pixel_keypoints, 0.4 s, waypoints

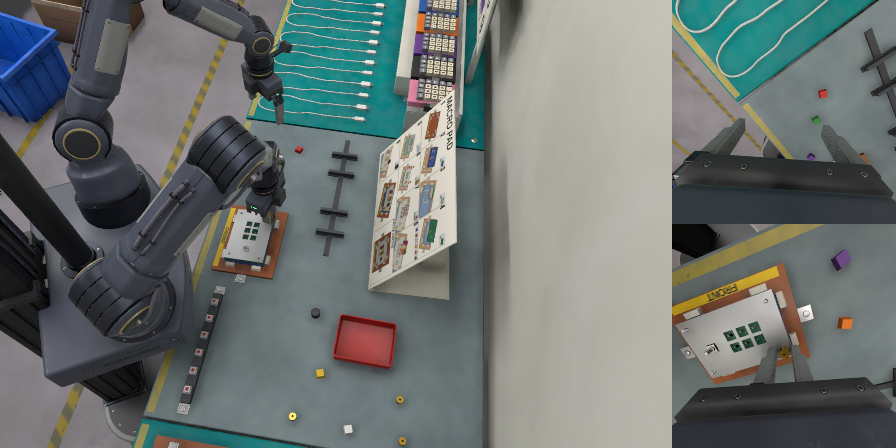R -165 -24 1269, -2 53 85, 38 -78 50, 21. L -186 -310 1352, -2 53 85, 66 64 -39, 110. Base. Camera 1912, 2 -53 -85

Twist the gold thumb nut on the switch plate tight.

R428441500436493501430476499 L425271500444345500415304500 B500500500
